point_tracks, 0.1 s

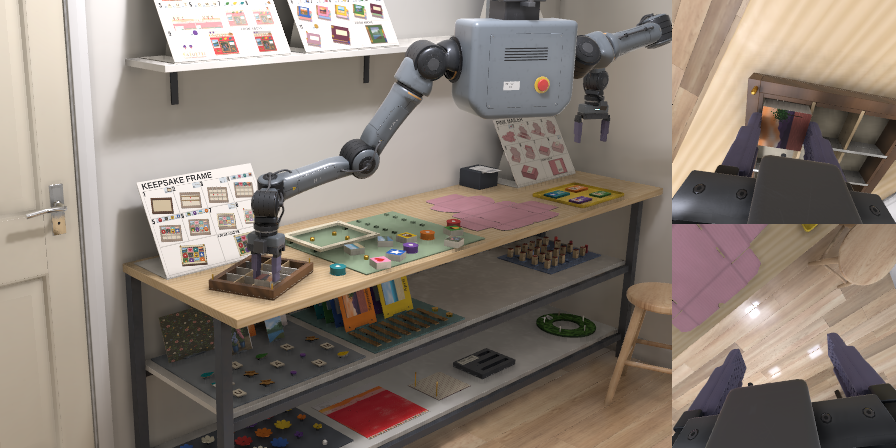R 905 -304 3203, -1 96 28, 96 -7 27, 94. L -195 144 2521, -2 96 28, -92 -13 38, 49. Base. Camera 908, 1 -96 -28
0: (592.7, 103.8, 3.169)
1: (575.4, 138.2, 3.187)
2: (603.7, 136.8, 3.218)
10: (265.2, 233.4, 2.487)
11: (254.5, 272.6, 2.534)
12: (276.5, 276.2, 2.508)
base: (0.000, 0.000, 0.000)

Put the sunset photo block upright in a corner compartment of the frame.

10: (265.2, 236.1, 2.490)
11: (252.2, 274.9, 2.539)
12: (278.9, 279.3, 2.507)
